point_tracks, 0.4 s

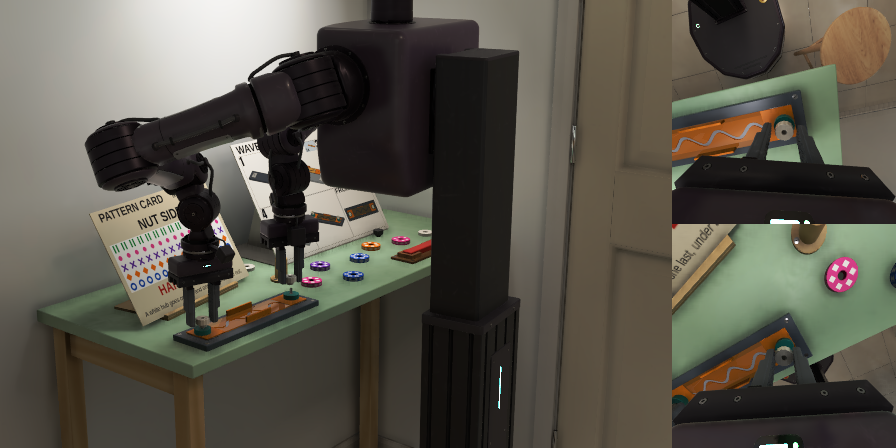R -94 107 2123, 0 96 27, 90 -12 43, 25. L -249 174 1938, -1 96 26, -83 14 -54, 36. Base. Camera 732, 0 -96 -27
0: (288.5, 218.8, 2.091)
1: (279.1, 277.1, 2.113)
2: (299.1, 274.0, 2.132)
10: (199.3, 254.6, 1.906)
11: (187.5, 319.1, 1.923)
12: (214.5, 313.4, 1.953)
base: (0.000, 0.000, 0.000)

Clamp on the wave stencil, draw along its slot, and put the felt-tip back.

0: (288.5, 218.9, 2.090)
1: (280.4, 277.0, 2.114)
2: (297.9, 274.3, 2.131)
10: (199.2, 255.9, 1.906)
11: (190.4, 321.6, 1.917)
12: (212.1, 313.4, 1.959)
